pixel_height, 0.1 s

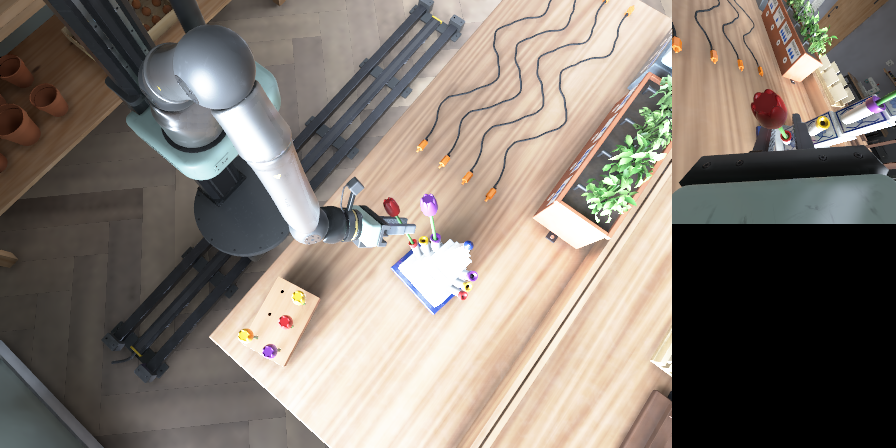R 140 887 246, 90 42 10, 39 -69 -61, 24. Base. Camera 1038, -1 96 27, 100 1 0

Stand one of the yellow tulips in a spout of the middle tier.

R402224153 B500500500
